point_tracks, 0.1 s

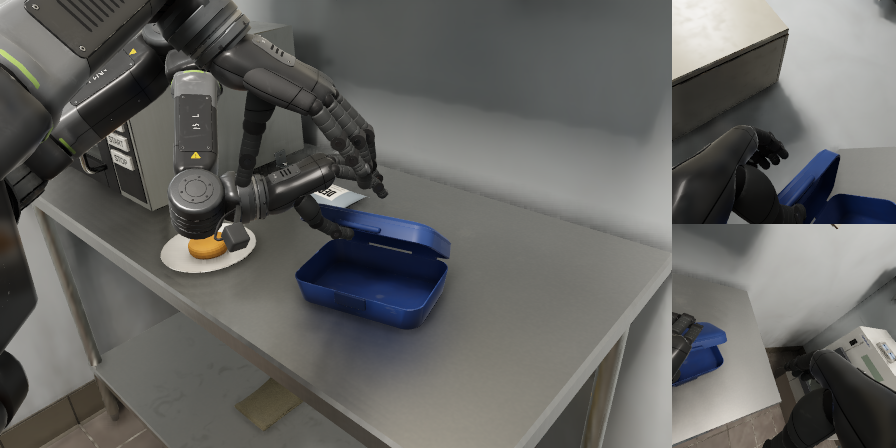R -33 -51 558, 6 88 48, 100 -6 -2, 96, tips 15 -12 123, 21 106 124, 4 106 125, -13 107 122, -28 104 102. L 35 -18 782, 75 42 50, -58 79 20, 59, tips 15 -10 124, 21 -83 126, 4 -83 125, -12 -84 122, -27 -86 110. Camera 522, -6 -88 -48
0: (289.2, 46.0, 0.500)
1: (242.9, 174.6, 0.559)
2: (360.3, 167.3, 0.556)
3: (0.015, -0.012, 0.123)
4: (0.021, 0.106, 0.124)
5: (0.004, 0.106, 0.125)
6: (-0.013, 0.107, 0.122)
7: (-0.028, 0.104, 0.102)
10: (291.7, 168.7, 0.722)
11: (344.1, 232.2, 0.790)
12: (377.3, 186.8, 0.774)
13: (0.015, -0.010, 0.124)
14: (0.021, -0.083, 0.126)
15: (0.004, -0.083, 0.125)
16: (-0.012, -0.084, 0.122)
17: (-0.027, -0.086, 0.110)

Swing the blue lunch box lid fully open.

0: (289.4, 45.7, 0.500)
1: (243.2, 174.3, 0.559)
2: (360.5, 166.9, 0.557)
10: (308.2, 144.1, 0.725)
11: (350.0, 214.0, 0.796)
12: (385.6, 171.0, 0.789)
13: (0.015, -0.011, 0.125)
14: (0.021, -0.084, 0.126)
